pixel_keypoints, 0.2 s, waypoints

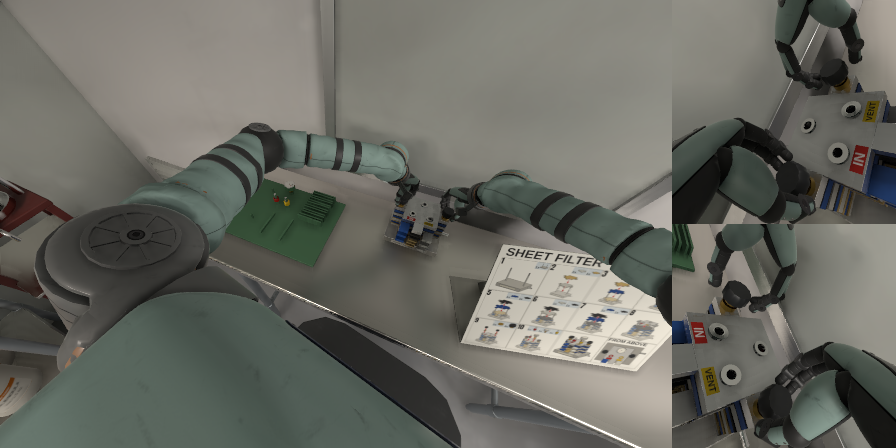R 333 -36 663, 2 61 80, -13 -79 60, 38, tips 12 14 104, 18 65 106, 3 65 105. L 211 -79 695, 0 60 80, -81 47 -35, 39, tips 13 -13 105, 18 -65 106, 3 -65 105. Base. Head 33 54. Camera 673, 0 -59 -81

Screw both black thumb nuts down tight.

R630435499617489507605472494t501504500i500496500m500497500 L578415500564468498570453504t499495500i500504500m500503500 B500500500 E500500
